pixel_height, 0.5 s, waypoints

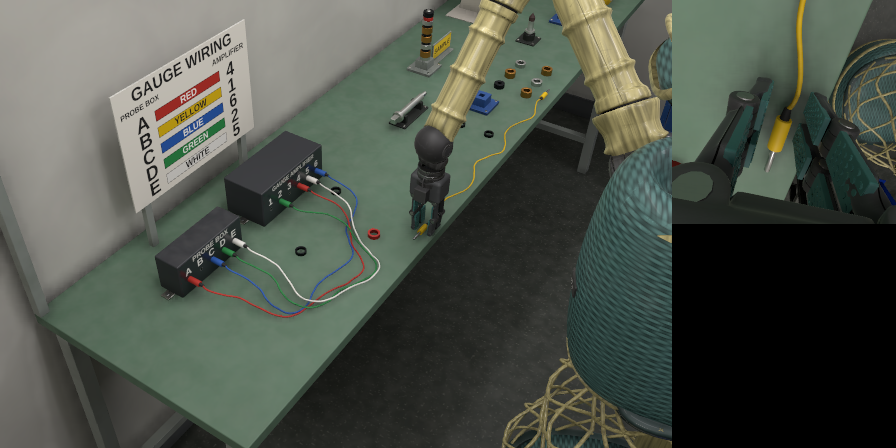R 216 1207 1403, 0 100 0, 83 0 -56, 30. Base. Camera 1226, 0 65 76, 100 0 0

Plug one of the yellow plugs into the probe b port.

R425221019500500500472 B500500500
